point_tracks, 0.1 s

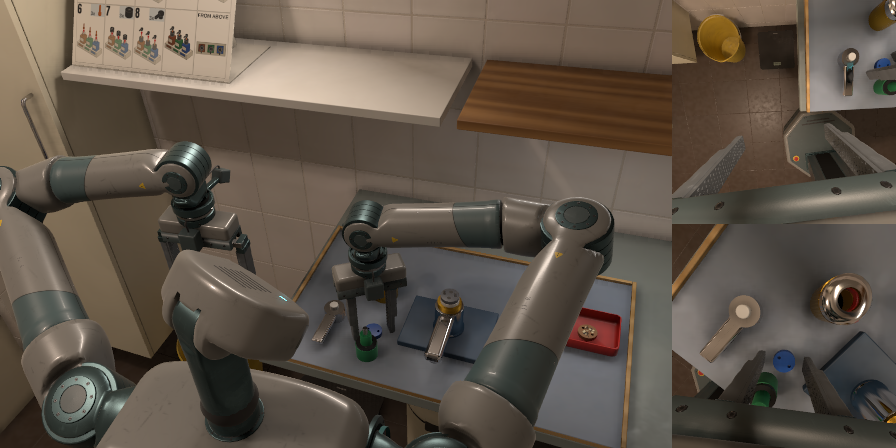R 73 205 1242, 8 78 62, 97 -19 11, 60. L -219 116 1156, 8 78 62, 95 12 -28, 128. Camera 965, -8 -78 -62
0: (368.9, 283.4, 1.168)
1: (352.2, 331.7, 1.238)
2: (391.8, 323.1, 1.247)
10: (201.6, 236.0, 1.081)
11: (252.6, 292.4, 1.135)
12: (179.8, 280.5, 1.176)

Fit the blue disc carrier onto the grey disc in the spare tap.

0: (368.9, 283.5, 1.168)
1: (352.2, 331.7, 1.238)
2: (391.7, 323.0, 1.247)
10: (201.5, 236.0, 1.081)
11: (252.5, 292.4, 1.135)
12: (179.7, 280.4, 1.176)
